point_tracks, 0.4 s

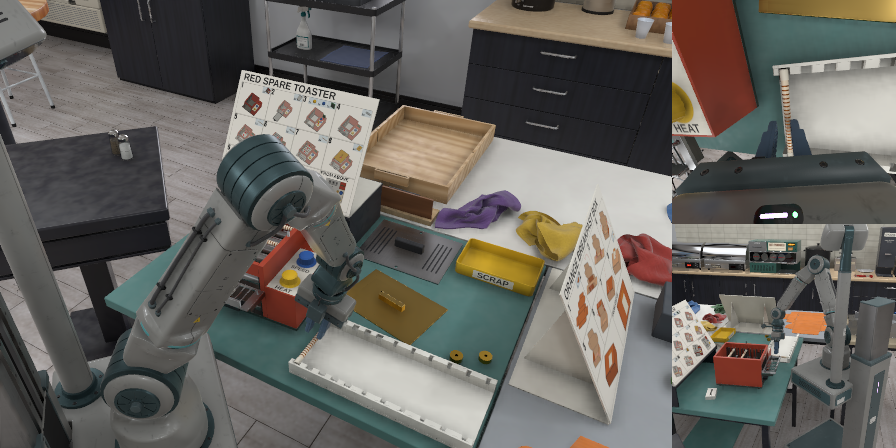R -42 221 1164, -22 72 66, 84 48 -24, 18. Base. Camera 913, 0 -82 -58
0: (327.1, 291.8, 1.085)
1: (307.2, 323.5, 1.169)
2: (322.4, 333.0, 1.160)
base: (0.000, 0.000, 0.000)

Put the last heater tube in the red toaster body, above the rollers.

0: (327.4, 298.9, 1.097)
1: (307.7, 329.7, 1.181)
2: (322.8, 339.2, 1.172)
